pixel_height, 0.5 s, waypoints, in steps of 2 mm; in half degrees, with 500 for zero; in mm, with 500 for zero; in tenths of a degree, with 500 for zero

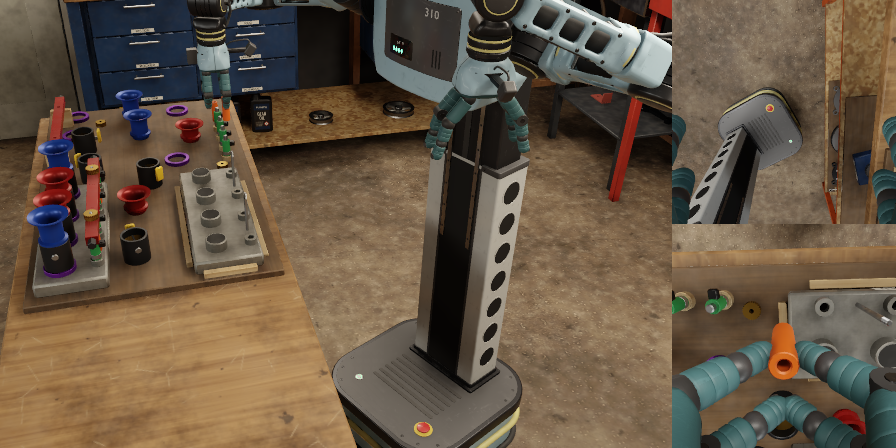R -254 652 1499, 0 100 0, 24 0 -97, 8, tips 19 -12 129, 19 12 129, -19 5 127, -19 -4 127. L 211 491 990, 0 100 0, -98 0 -18, 112, tips 19 66 131, 19 -66 131, -19 -66 131, -19 66 131. Base. Camera 1702, 0 54 84, 100 -1 0

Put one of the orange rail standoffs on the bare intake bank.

R228140530500463501492t500521489i500466477m500473481r500527480 L477142605 B500500500
